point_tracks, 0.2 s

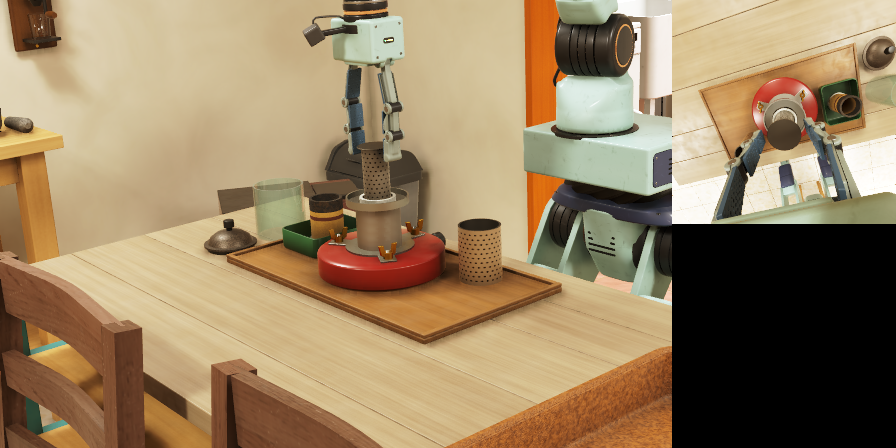R 56 -118 1560, 7 96 28, -60 -18 78, 70. Base. Camera 547, -7 -96 -29
0: (368.0, 59.4, 1.527)
1: (392.8, 145.7, 1.525)
2: (354.5, 138.1, 1.595)
base: (0.000, 0.000, 0.000)

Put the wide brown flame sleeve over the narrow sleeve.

0: (368.9, 46.0, 1.521)
1: (393.7, 132.6, 1.519)
2: (355.2, 125.5, 1.589)
